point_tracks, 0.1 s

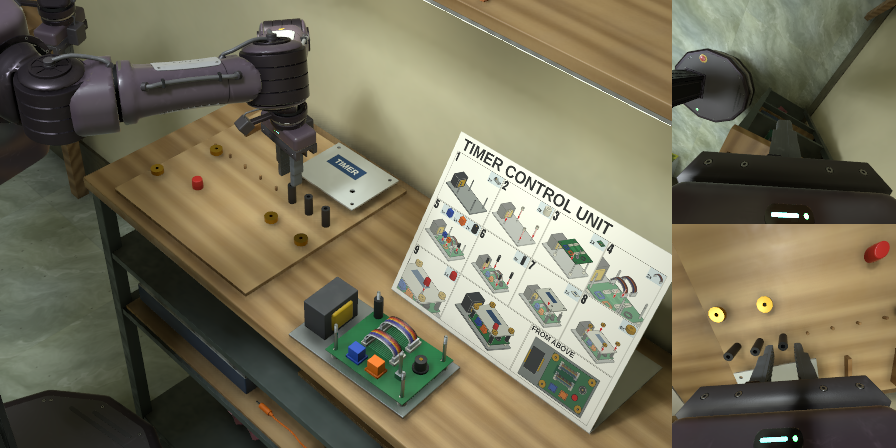R -84 -93 1959, 0 75 66, -60 -53 60, 28. L -525 -300 2100, 1 75 66, 35 -62 70, 0. Base. Camera 1307, 0 -75 -66
0: (287.1, 119.7, 1.879)
1: (296.7, 179.3, 1.944)
2: (281.7, 166.0, 1.973)
10: (57.7, 17.5, 2.021)
11: (71.2, 68.4, 2.107)
12: (65.9, 73.6, 2.093)
base: (0.000, 0.000, 0.000)

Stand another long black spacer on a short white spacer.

0: (287.6, 120.0, 1.879)
1: (297.1, 179.6, 1.944)
2: (282.1, 166.3, 1.973)
10: (57.9, 17.6, 2.021)
11: (71.3, 68.4, 2.107)
12: (65.9, 73.7, 2.093)
